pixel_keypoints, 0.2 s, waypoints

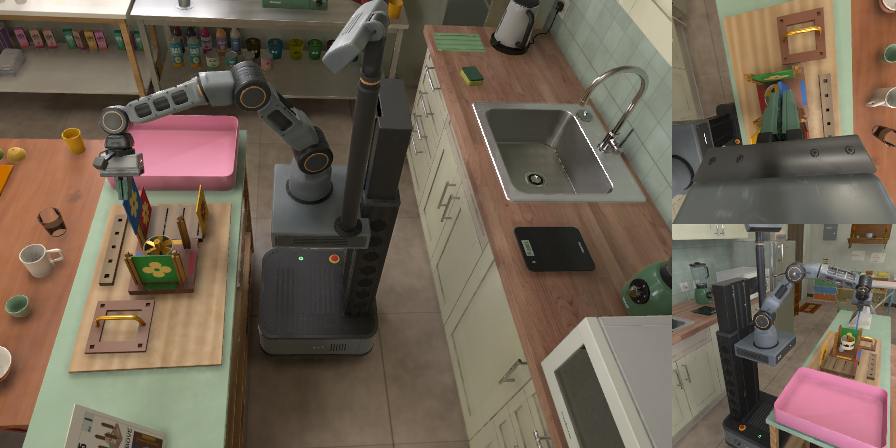R -546 -77 1287, 0 96 26, -99 3 -11, 3. Base. Camera 1336, 7 -62 -78

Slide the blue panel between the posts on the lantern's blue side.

R275394481283465481277464481 B500500500
